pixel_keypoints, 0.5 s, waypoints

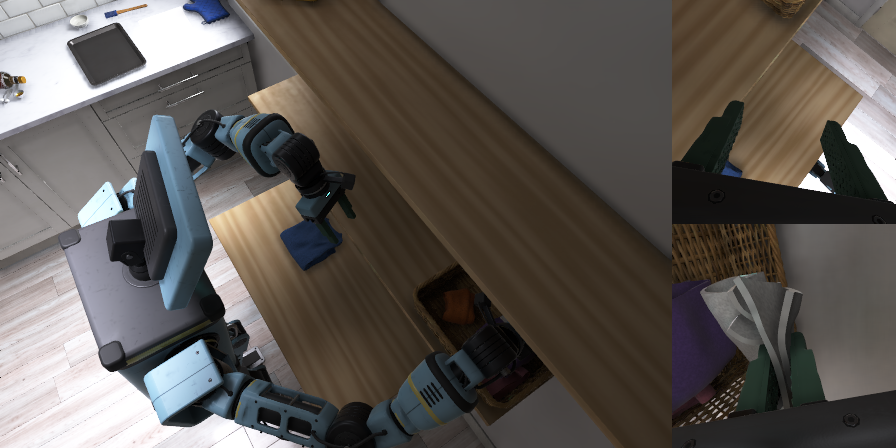R 409 212 922, 67 -6 74, 51 -69 -52, 11. L 12 4 974, 43 65 62, -53 74 -41, 64. Base. Camera 2236, -1 -50 -87

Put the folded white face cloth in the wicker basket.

R675651548689647542699639547 L480446500 B500500500
